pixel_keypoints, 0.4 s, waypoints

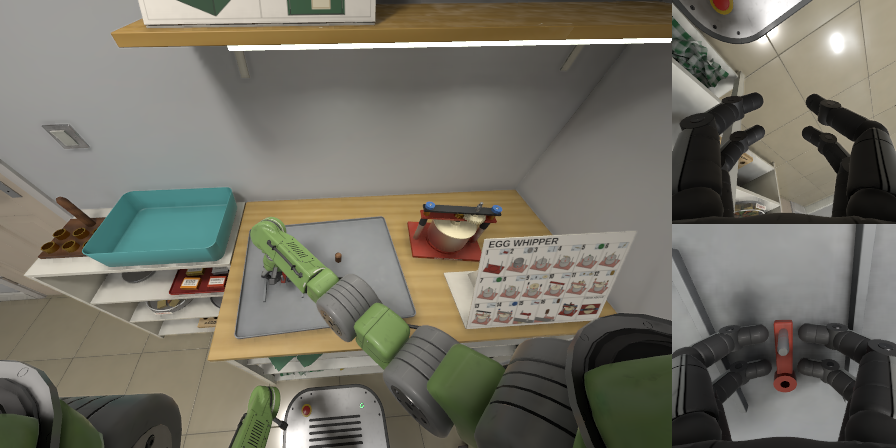R -183 186 832, 0 64 77, -100 -1 1, 24, tips 18 -20 130, 18 20 130, -18 20 130, -18 -20 130. L -261 683 830, -23 70 67, -45 53 -71, 40, tips 18 28 147, 18 -28 147, -18 -28 147, -18 28 147. Base. Camera 1621, 0 -64 -77

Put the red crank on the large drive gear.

R442550502452576502444576501t500506500i500493500m500493500r500507500 L427777500421796505430773496i500500500m500500500r500501500 B500500500
